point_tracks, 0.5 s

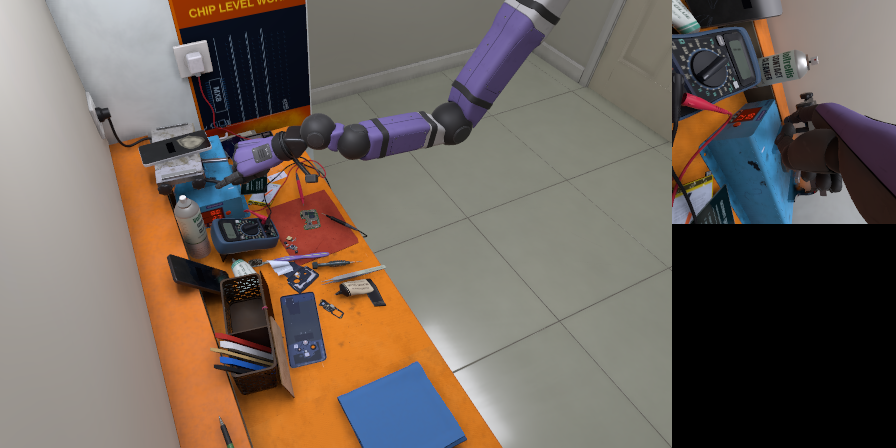R -222 -116 1128, -46 19 87, -84 24 -49, 0, tips 32 78 95, 29 111 116, 5 29 74, -8 26 68, -19 29 65. Base. Camera 877, 0 -67 -74
0: (257.4, 158.9, 1.023)
1: (245.5, 173.4, 1.133)
2: (237.6, 175.0, 1.123)
3: (0.032, 0.078, 0.095)
4: (0.029, 0.111, 0.116)
5: (0.005, 0.029, 0.074)
6: (-0.008, 0.026, 0.068)
7: (-0.019, 0.029, 0.065)
base: (0.000, 0.000, 0.000)

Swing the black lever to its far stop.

0: (260.4, 155.3, 1.031)
1: (248.3, 170.0, 1.141)
2: (240.5, 171.6, 1.131)
4: (0.028, 0.110, 0.116)
6: (-0.009, 0.026, 0.069)
7: (-0.018, 0.028, 0.065)
